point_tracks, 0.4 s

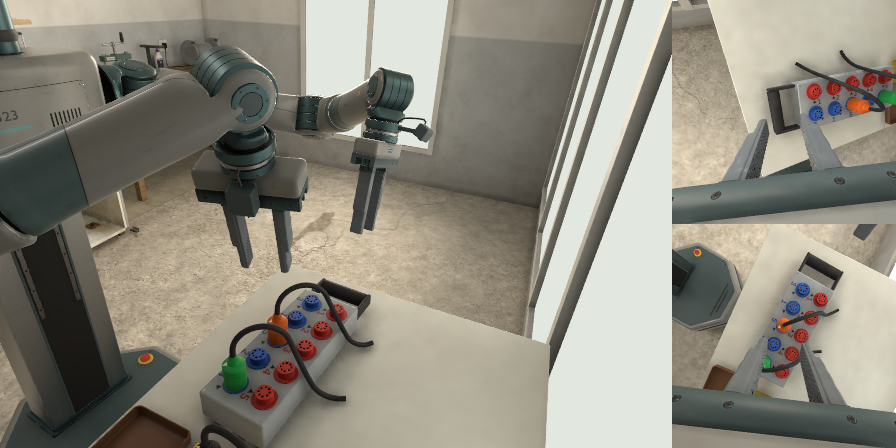R -101 50 612, 1 73 69, 99 10 -12, 47. L 53 3 839, -18 96 21, -45 11 -88, 46. Camera 587, 3 -88 -48
0: (253.2, 193.2, 0.530)
1: (242.7, 255.3, 0.616)
2: (287.7, 260.6, 0.608)
10: (374.3, 164.0, 0.813)
11: (355.2, 226.3, 0.810)
12: (368.4, 222.5, 0.868)

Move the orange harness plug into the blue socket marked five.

done
